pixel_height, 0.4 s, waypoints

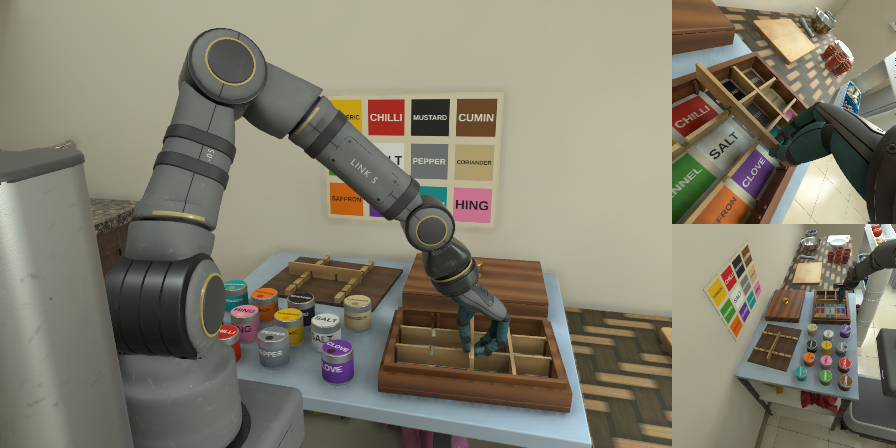R 189 416 692, -15 98 13, 98 17 -15, 0, tips 13 31 105, 17 44 103, 4 43 101. Base. Camera 478, -1 30 95, 100 3 0

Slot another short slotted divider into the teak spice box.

R474349058501500500499t501511497i500495498m500497499 B500500500
